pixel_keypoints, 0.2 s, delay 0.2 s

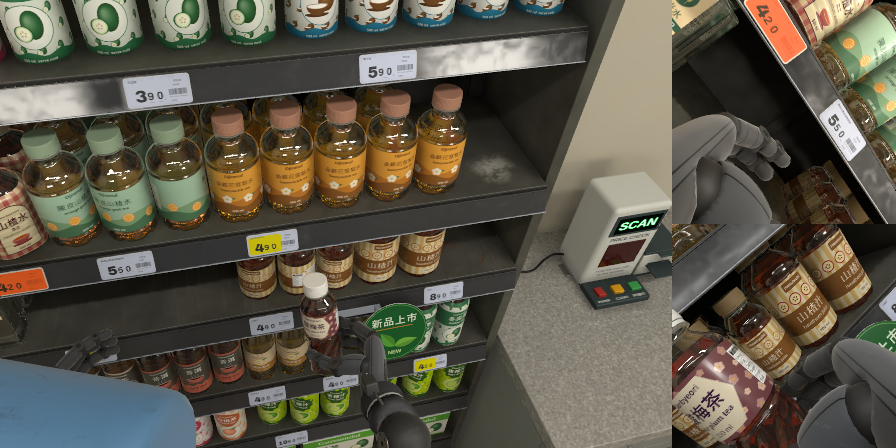R -16 193 946, -83 -16 53, 52 -54 66, 47, tips 17 13 124, 26 77 124, 6 77 124, -15 77 121. L -324 205 849, 82 -46 35, 57 59 -57, 82, tips 17 3 124, 28 -96 124, 6 -96 125, -17 -96 121. Camera 858, 2 -70 -71

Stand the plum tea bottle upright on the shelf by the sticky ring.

R603691505533671527552645514t503529494i499483497m500491498r500497500 L200774500t500499500i500500500m500500500r500500500
